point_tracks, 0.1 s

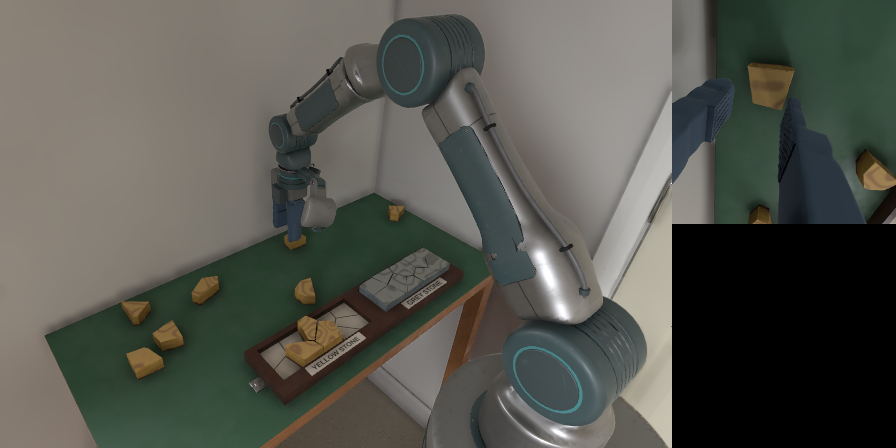R -98 23 1031, -5 83 55, 60 47 -65, 45. Base. Camera 643, 5 -83 -55
0: (292.2, 187.0, 0.965)
1: (284.7, 226.3, 1.052)
2: (300.1, 240.0, 1.010)
base: (0.000, 0.000, 0.000)

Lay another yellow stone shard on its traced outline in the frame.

0: (291.7, 190.5, 0.968)
1: (284.2, 229.4, 1.055)
2: (299.6, 243.2, 1.013)
